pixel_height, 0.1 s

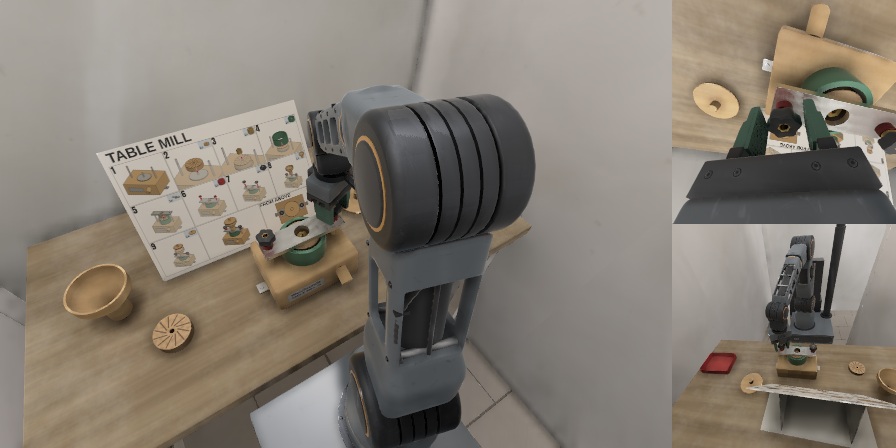R -7 499 466, 0 100 1, -57 1 -82, 45. Base. Camera 662, 0 76 65, 100 0 0

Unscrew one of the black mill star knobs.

R332208163500500500460 B500500500
